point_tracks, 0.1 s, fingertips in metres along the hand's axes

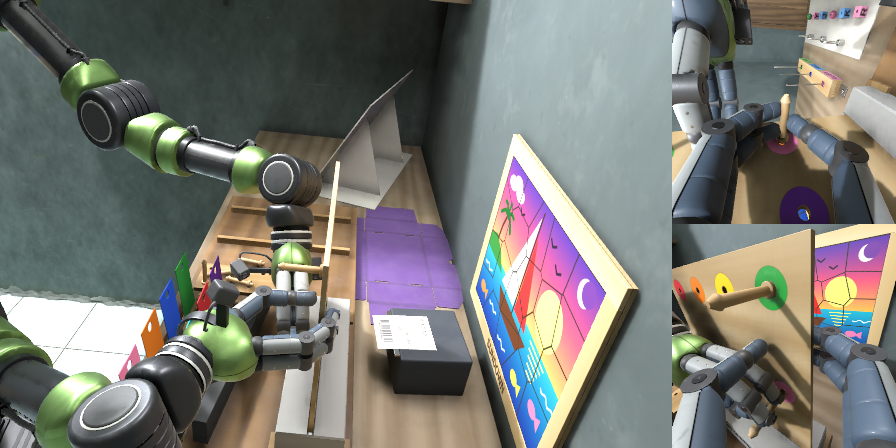R -24 102 589, 84 -20 50, 53 47 -71, 31, tips 0 -25 145, 12 23 147, -12 23 147. L -53 147 638, 7 71 -70, -5 70 71, 3, tips 0 10 145, 12 -10 147, -12 -10 147. Base. Camera 614, 9 -86 -50
0: (214.6, 344.8, 0.529)
1: (303.7, 298.9, 0.607)
2: (325.9, 325.0, 0.571)
3 thumb: (0.000, -0.025, 0.145)
4 index: (0.012, 0.023, 0.147)
5 middle: (-0.012, 0.023, 0.147)
10: (291.0, 266.7, 0.722)
11: (292.5, 345.6, 0.646)
12: (292.4, 335.6, 0.630)
13 thumb: (0.000, 0.010, 0.145)
14 index: (0.012, -0.010, 0.147)
15 middle: (-0.012, -0.010, 0.147)
base: (0.000, 0.000, 0.000)

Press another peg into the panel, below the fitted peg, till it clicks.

0: (211.9, 344.5, 0.529)
1: (301.6, 298.9, 0.607)
2: (323.2, 324.7, 0.571)
4 index: (0.012, 0.022, 0.147)
5 middle: (-0.012, 0.022, 0.147)
10: (293.0, 267.1, 0.723)
11: (294.2, 345.1, 0.645)
12: (293.9, 336.4, 0.631)
13 thumb: (0.000, -0.014, 0.131)
14 index: (0.012, 0.011, 0.136)
15 middle: (-0.012, 0.010, 0.138)
